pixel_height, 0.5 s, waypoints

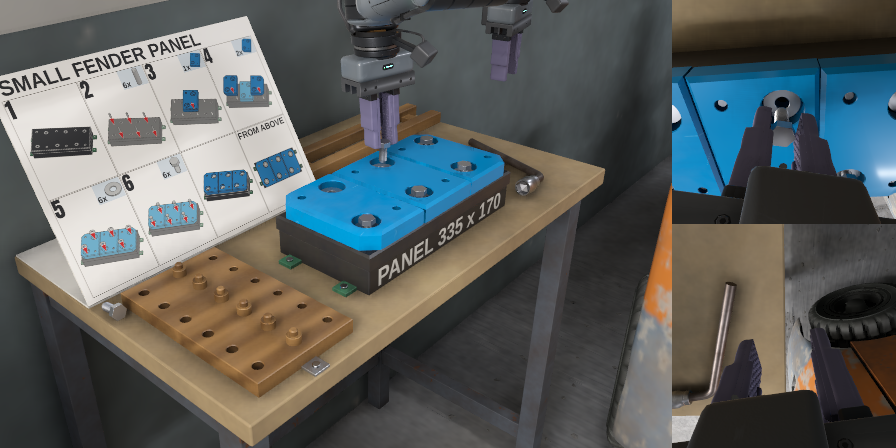R 298 399 1289, 0 100 0, 54 0 84, 40. L 60 407 1000, 6 100 -6, 84 -1 54, 20. Base. Camera 511, -1 48 88, 100 1 0

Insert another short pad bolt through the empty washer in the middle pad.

R503069112 L379144091500500499480 B500500500
